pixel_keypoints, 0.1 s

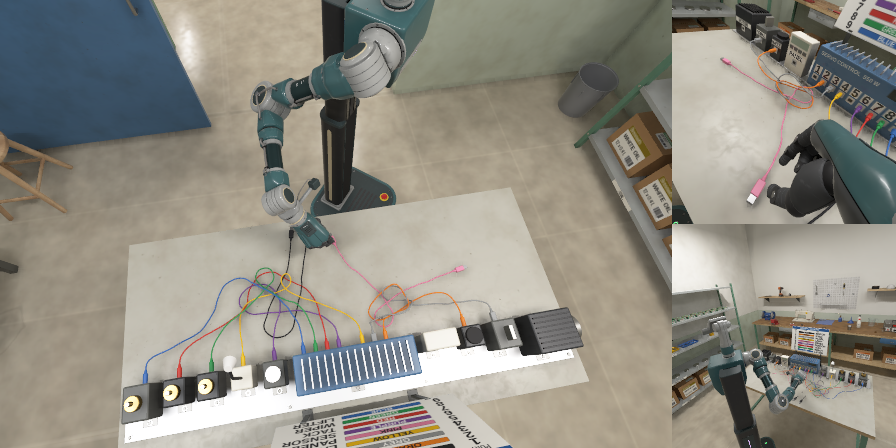R -28 31 1111, 27 13 95, 59 76 -27, 15, tips 15 26 125, 15 68 126, 6 44 74, -10 40 66, -21 38 59. Base. Camera 1142, 1 -39 -92

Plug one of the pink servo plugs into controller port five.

R487513500489511501494519507t500500499i499499499m500500499r500500500l501500500 B500500500
